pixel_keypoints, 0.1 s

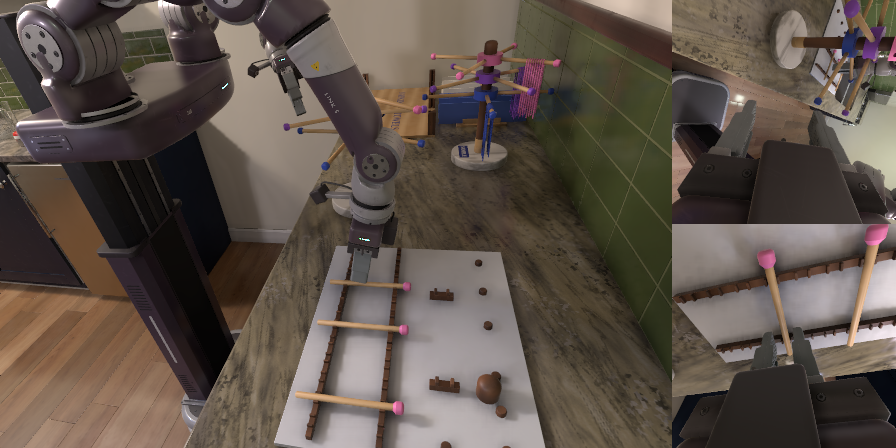R 44 80 669, -8 79 60, -20 58 -79, 23. L -103 -329 1030, 35 91 -24, -6 -23 -97, 66. Base. Camera 508, -11 -82 -57

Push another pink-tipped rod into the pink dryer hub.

R534501521527568518523592519 L448266500 B500500500
